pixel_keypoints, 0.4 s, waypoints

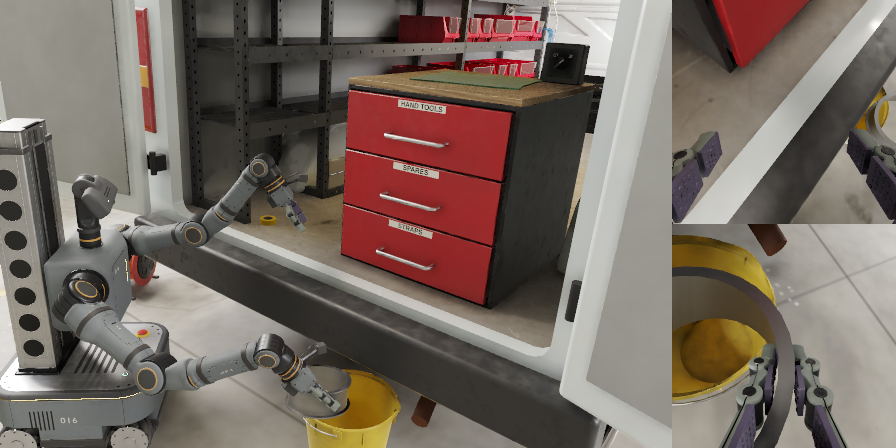R -11 458 1442, 65 66 37, 34 18 -92, 12. L -100 7 1762, 55 81 21, 0 26 -97, 106. Camera 1305, 4 -94 -35

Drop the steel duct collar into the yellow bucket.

R488712587520753560522754567 L446455500
